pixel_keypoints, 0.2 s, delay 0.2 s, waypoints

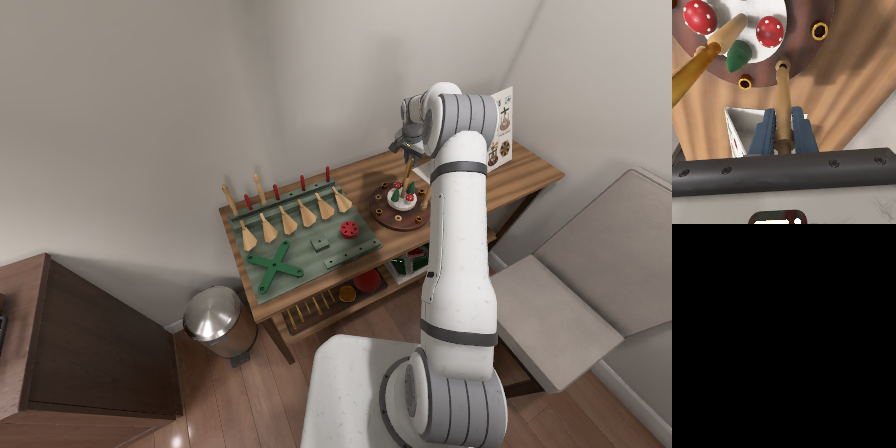R 266 -223 959, 18 45 87, -71 -55 43, 17. Camera 776, 0 -61 -79

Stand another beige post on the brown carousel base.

R575371506575410507570405503
